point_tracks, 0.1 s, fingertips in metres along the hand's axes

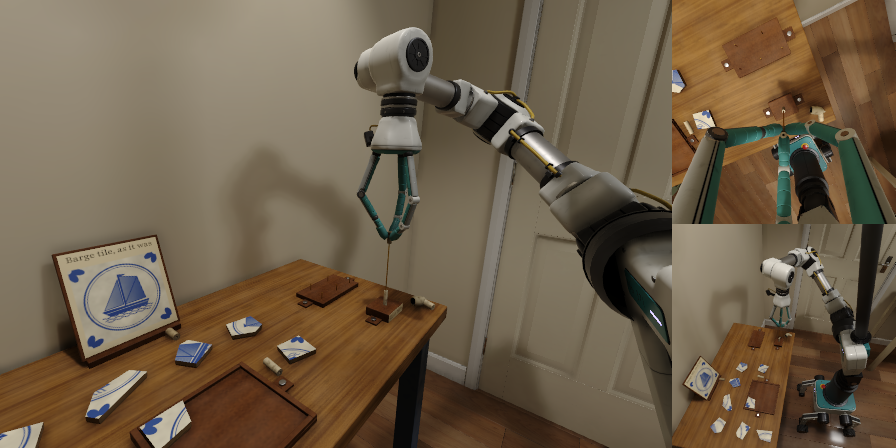R 100 18 559, -2 97 24, 100 3 -2, 4, tips 0 -9 198, 7 4 198, -7 4 198. Camera 313, 3 -97 -24
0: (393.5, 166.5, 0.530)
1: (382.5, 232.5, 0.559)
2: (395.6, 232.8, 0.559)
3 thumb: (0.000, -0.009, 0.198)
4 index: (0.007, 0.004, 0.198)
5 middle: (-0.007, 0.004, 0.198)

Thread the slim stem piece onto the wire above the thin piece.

0: (393.4, 169.5, 0.531)
1: (383.5, 235.2, 0.560)
2: (394.4, 235.5, 0.560)
3 thumb: (0.000, -0.001, 0.196)
4 index: (-0.001, -0.003, 0.195)
5 middle: (0.000, -0.001, 0.195)
